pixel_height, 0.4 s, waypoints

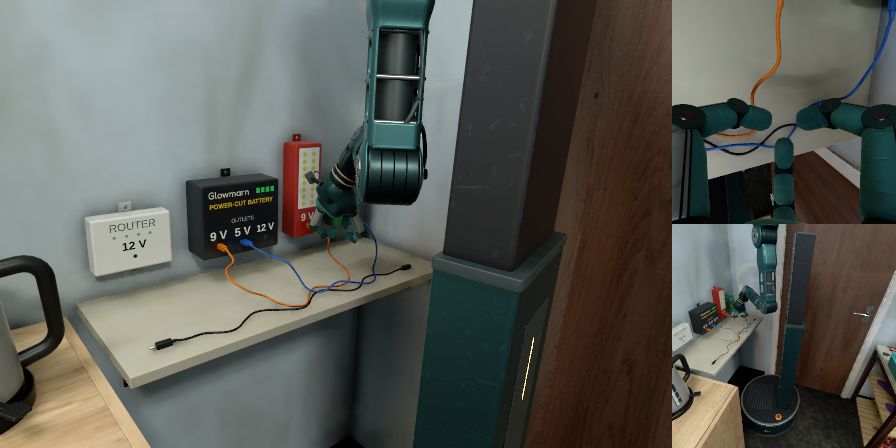R 31 331 1029, 12 88 46, 96 -22 18, 25, tips 0 -21 136, 18 11 137, -18 10 136. Base. Camera 433, 1 29 96, 100 -5 0

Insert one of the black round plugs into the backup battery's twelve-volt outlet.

R397249058499555498500t500499500i501500500m500500500
